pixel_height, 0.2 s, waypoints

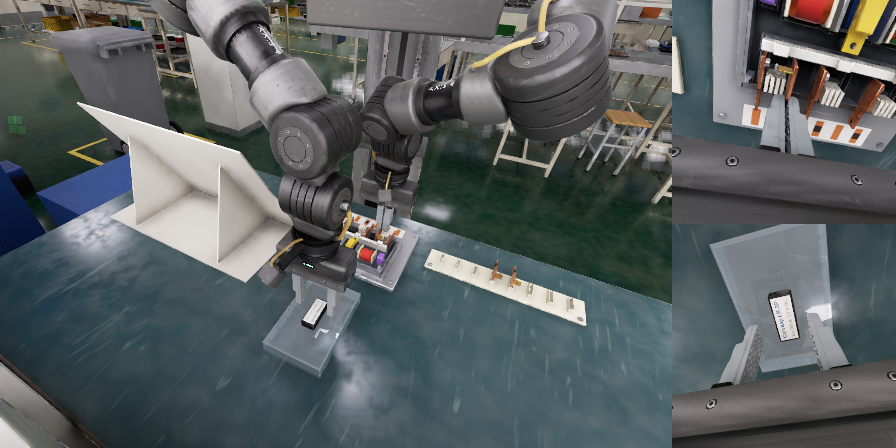R -18 437 342, 0 100 0, -90 0 43, 46. L 121 460 568, 0 100 -1, -88 1 47, 2. Base. Camera 502, 2 62 78, 100 -3 0

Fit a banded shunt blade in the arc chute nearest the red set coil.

R316300065 L381228037500500500498 B500500500
